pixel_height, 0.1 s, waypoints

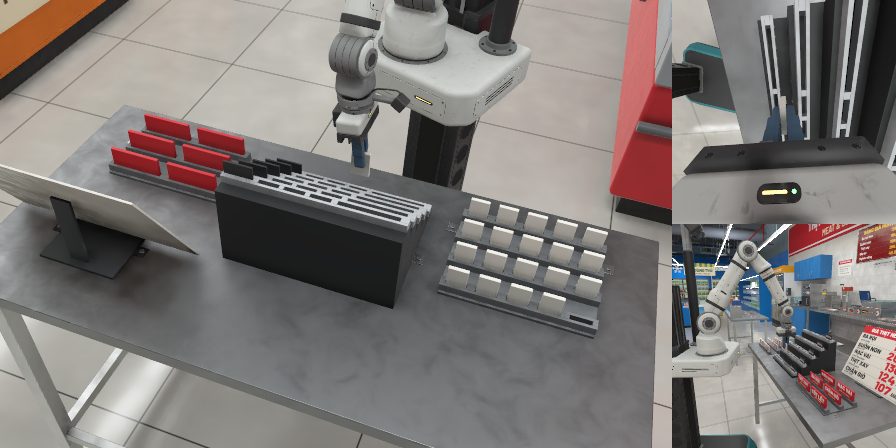R 75 841 1041, 12 99 -4, -34 0 -94, 7. Base. Camera 957, 2 70 71, 100 -3 0

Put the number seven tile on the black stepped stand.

R338155101500500501493 B500500500
